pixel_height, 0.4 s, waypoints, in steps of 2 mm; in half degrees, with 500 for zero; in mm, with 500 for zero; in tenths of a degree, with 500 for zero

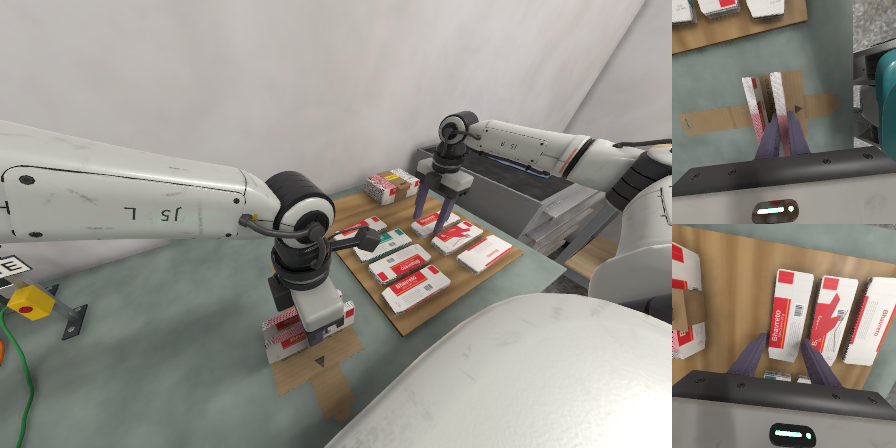R 264 408 504, 0 100 0, 50 0 -86, 65. L -40 388 179, 0 100 0, 45 0 -89, 14. Base. Camera 1315, 0 64 77, 100 0 0

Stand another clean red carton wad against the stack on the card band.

R425224447500499500489 L310329453500500500497 B500500500
